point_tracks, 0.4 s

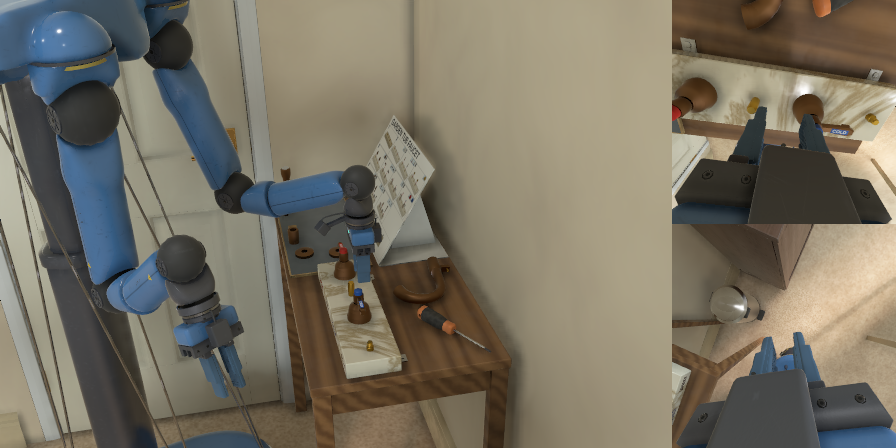R -175 262 1190, 31 93 18, -72 36 -59, 24. L 60 108 1666, 6 88 46, 13 45 -88, 42. Base. Camera 1009, -6 -88 -47
0: (202.7, 316.7, 1.168)
1: (238.7, 377.1, 1.203)
2: (217.0, 390.1, 1.177)
10: (358.8, 223.9, 1.610)
11: (363.3, 277.3, 1.639)
12: (358.9, 263.4, 1.693)
base: (0.000, 0.000, 0.000)

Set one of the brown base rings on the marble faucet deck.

0: (202.9, 316.2, 1.169)
1: (238.8, 376.5, 1.204)
2: (217.1, 389.5, 1.178)
10: (361.4, 213.6, 1.714)
11: (366.1, 266.0, 1.735)
12: (360.6, 249.4, 1.806)
